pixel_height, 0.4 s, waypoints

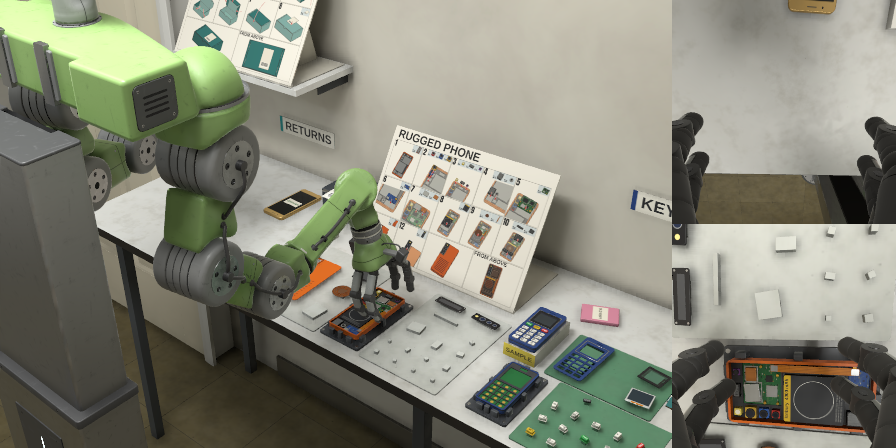R 70 1014 1429, 23 97 -5, -64 11 -76, 92, tips 18 -56 147, 18 52 147, -18 49 146, -18 -51 147. L -316 913 1819, 0 100 0, 75 0 -66, 126, tips 18 74 147, 18 -74 147, -18 -74 147, -18 74 147. Base. Camera 1077, -2 50 86, 100 3 0

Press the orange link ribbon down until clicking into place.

R383301062502500508478t500513498i500490497m500493497r500510497 L214172164500500500500 B500500500
